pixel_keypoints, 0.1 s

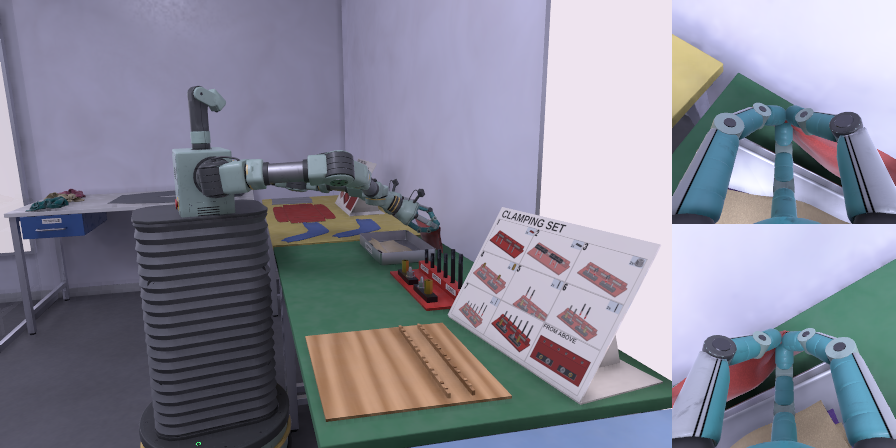R 348 9 1735, 88 46 13, -37 83 -42, 0, tips 0 -12 145, 6 3 142, -5 3 142. L 306 -38 1956, 83 41 37, 55 -63 -54, 1, tips 0 10 145, 7 -2 144, -7 -4 144. Base. Camera 486, -3 -98 -20

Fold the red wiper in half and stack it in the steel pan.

R564480499593503498593507500t500510495i490495494m509494494 L548466499572486501571488498t500490495i487506493m513507492 B500500500
